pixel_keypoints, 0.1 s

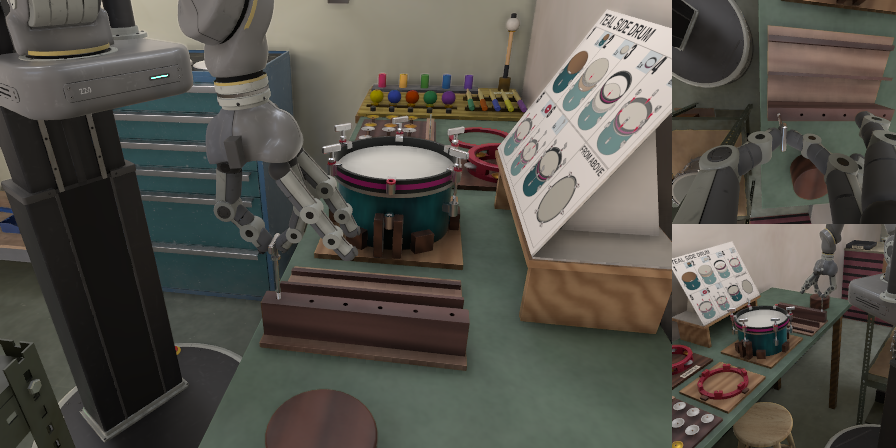R -81 17 640, 12 88 45, 98 -2 -22, 2, tips 0 -14 175, 30 97 176, 0 11 177, -30 102 174. Base. Camera 468, -2 -88 -47

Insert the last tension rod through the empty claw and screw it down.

R417359482429496483442495485t500512495i500499500m500481491r500506496 B500500500
